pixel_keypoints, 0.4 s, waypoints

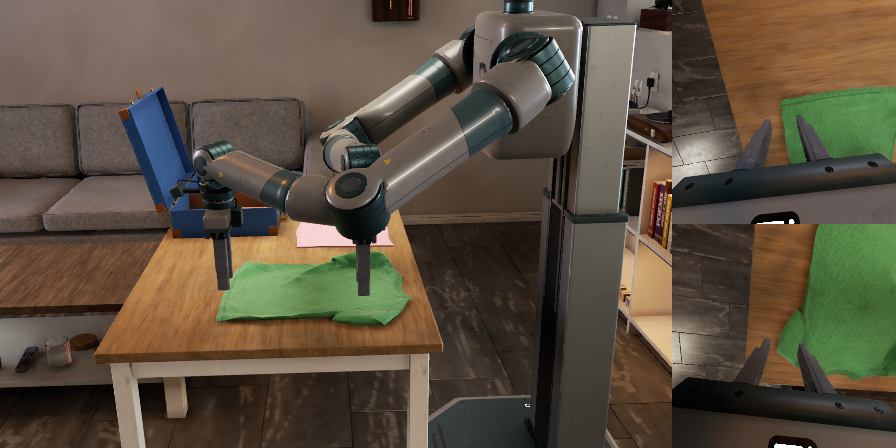R 56 121 1525, 2 91 40, -2 -40 91, 50. L -233 114 1561, 2 92 38, -2 -38 92, 45. Base. Camera 701, -2 -95 -32

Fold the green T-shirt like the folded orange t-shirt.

R526567519529656519526630518 L388561521394625520391647521 B500500500
